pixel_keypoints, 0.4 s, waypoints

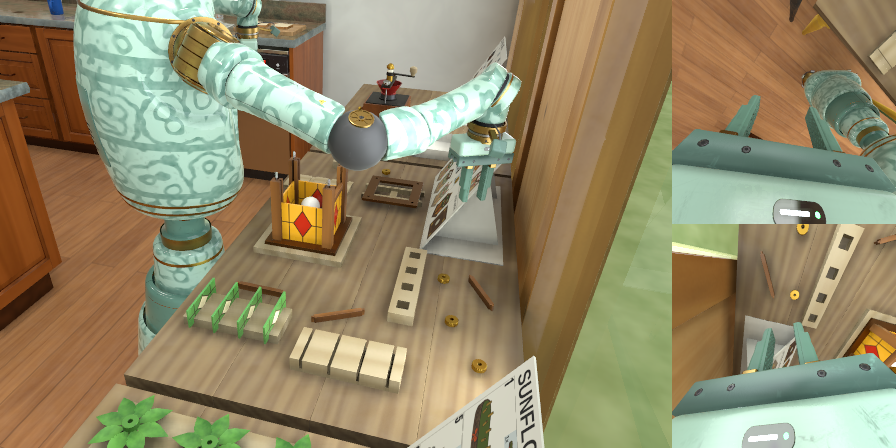R 271 -59 1008, -4 85 52, -97 9 -22, 28. L -265 -456 1586, -2 85 53, 18 52 -83, 64. Base. Camera 1468, 3 -86 -51

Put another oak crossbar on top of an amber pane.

R663461510663538508641542509 L412221500 B500500500
